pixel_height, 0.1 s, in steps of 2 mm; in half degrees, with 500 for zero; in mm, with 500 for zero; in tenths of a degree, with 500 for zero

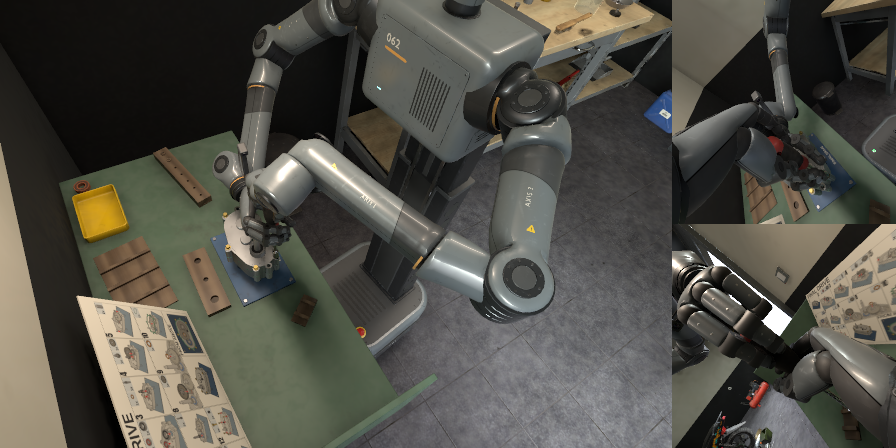R -33 718 485, 93 -1 -37, -37 1 -93, 4, tips 17 37 123, 24 58 124, 6 57 125, -14 57 121. L -61 669 495, 0 100 0, 42 0 -91, 26, tips 18 -25 123, 25 -68 124, 6 -68 124, -13 -40 66. Base. Camera 1807, 8 82 57, 99 -10 0

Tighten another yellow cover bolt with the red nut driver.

R285225544500500500499t500500500i500500500m500500500r500500500 L272207569500491499505t500502500i500497500m500497500r500500499 B500500500
